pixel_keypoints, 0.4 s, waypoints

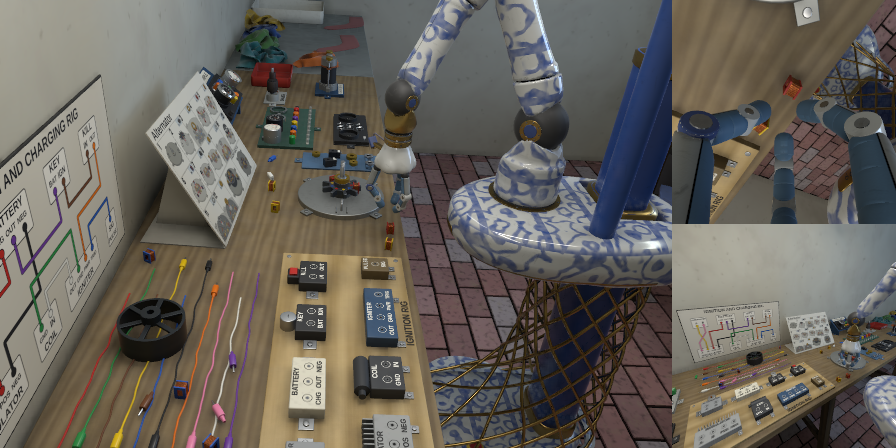R 126 -49 1364, -5 85 53, 100 3 5, 26, tips 0 -21 147, 18 10 147, -19 11 147. Base. Camera 743, 5 -85 -52

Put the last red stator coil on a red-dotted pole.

R560400501545470500562471500t500500500i500500500m500499500 B500500500
